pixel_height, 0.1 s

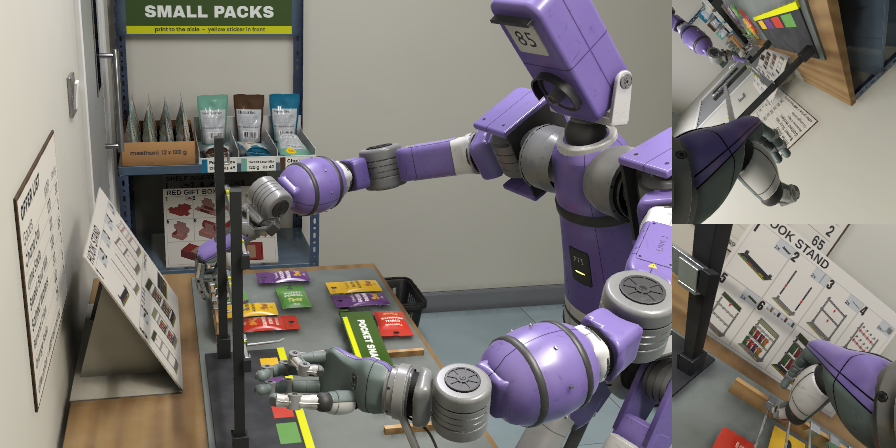R -229 671 1583, -4 100 -1, -98 -4 -19, 12, tips 15 28 124, 15 66 125, 6 43 74, -10 40 66. L -65 505 900, -93 -11 -34, 36 -11 -93, 40, tips 15 -19 125, 24 -74 125, 7 -74 125, -10 -40 66. Base. Camera 757, 1 31 95, 100 -2 0

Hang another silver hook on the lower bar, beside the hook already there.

R215292086500500500501t500500500i500500500m500500500r500500499 L272390252500500500501t499500500i500500500m500500500r500500500 B500500500
